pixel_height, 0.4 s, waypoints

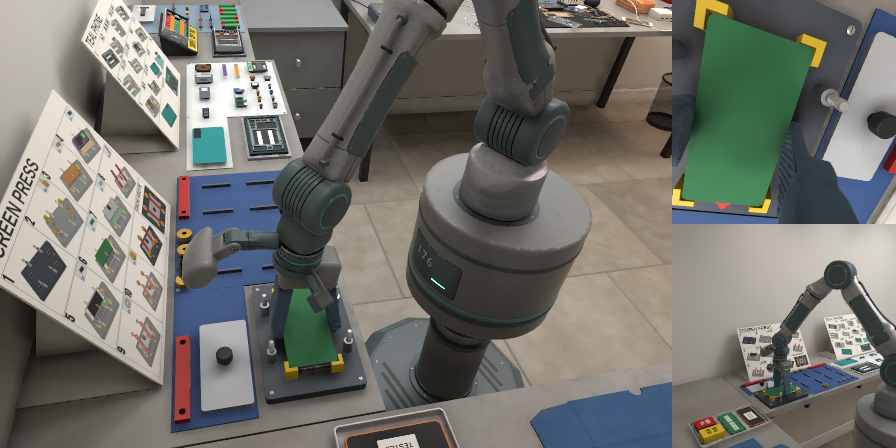R -42 624 498, -15 99 -3, -96 -15 -22, 70. Base. Camera 657, 4 64 77, 100 -6 0

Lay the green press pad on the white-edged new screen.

R281324033500500501515 B500500500
